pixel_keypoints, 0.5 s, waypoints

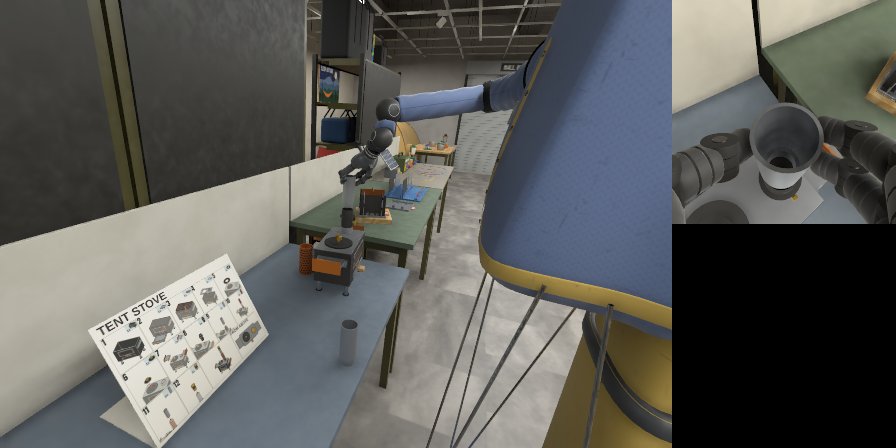R 60 -185 1371, -40 46 80, 85 -14 51, 42, tips 0 -33 176, 15 31 178, -15 32 178. Base. Camera 721, 5 -94 -34

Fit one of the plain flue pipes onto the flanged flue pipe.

R526408502508435504517433499t500526490i500479493m500478494 B500500500
